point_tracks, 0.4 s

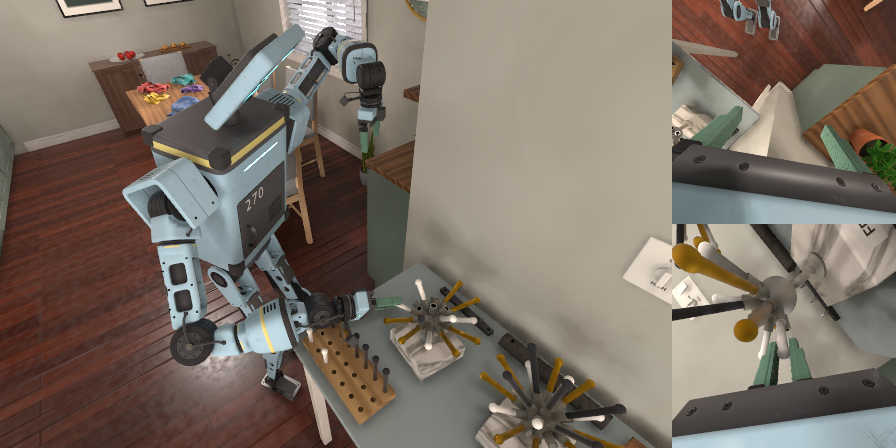R 161 212 928, 97 -5 23, -18 47 86, 16. L 115 -278 1144, 6 77 64, 39 -61 69, 110. Base. Camera 1742, -6 -77 -64
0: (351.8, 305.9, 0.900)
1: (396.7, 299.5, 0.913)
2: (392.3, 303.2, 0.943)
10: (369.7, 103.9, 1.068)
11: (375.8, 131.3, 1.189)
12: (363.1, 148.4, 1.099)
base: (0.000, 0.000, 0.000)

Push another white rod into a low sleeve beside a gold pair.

0: (353.8, 306.6, 0.899)
1: (399.8, 300.0, 0.905)
2: (393.3, 305.2, 0.949)
10: (370.5, 104.1, 1.068)
11: (376.4, 131.6, 1.189)
12: (363.8, 148.7, 1.099)
